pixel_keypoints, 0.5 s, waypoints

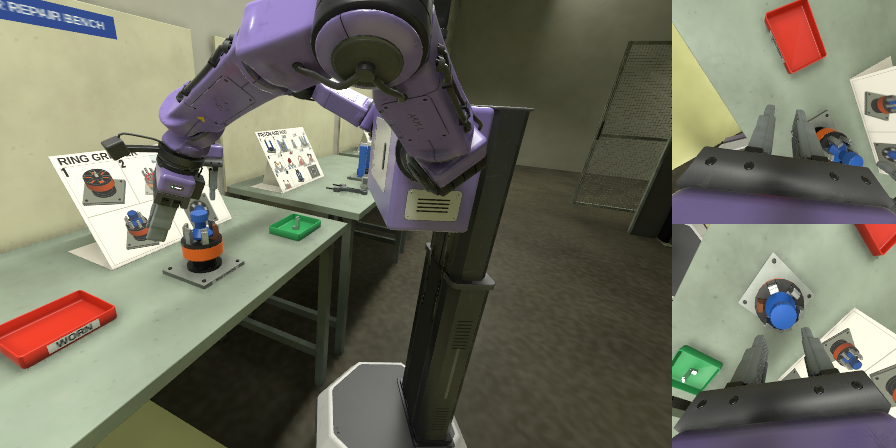R -331 -73 757, -15 93 33, -88 2 -47, 46. L -315 7 548, -46 82 33, -44 -53 72, 26. Base. Camera 432, 6 -92 -38

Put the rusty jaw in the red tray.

R357406487380477495345482491 L341415498321496499322517499
